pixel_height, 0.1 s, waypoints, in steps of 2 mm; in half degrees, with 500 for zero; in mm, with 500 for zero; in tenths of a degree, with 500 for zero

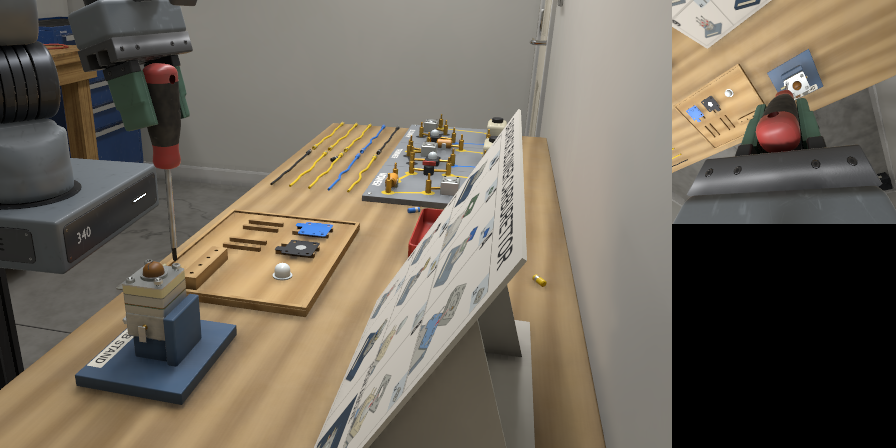R -176 129 634, 24 96 -16, -54 0 -84, 32. Base. Camera 1221, 0 36 93, 100 -1 0

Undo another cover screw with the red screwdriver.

R161110547501573500468 B500500500
